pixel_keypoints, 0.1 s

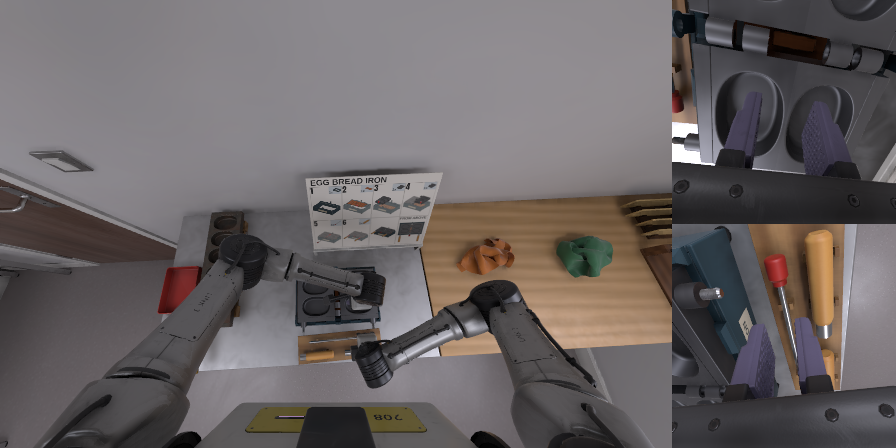R 90 384 712, -1 25 97, 7 97 -25, 20. L 54 235 744, -21 37 91, -5 -93 36, 36. Base. Head 0 69. Camera 915, 0 -36 -93

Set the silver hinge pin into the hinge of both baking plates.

R523700507518669506519690508 L510613470504602477505629477 B500500500
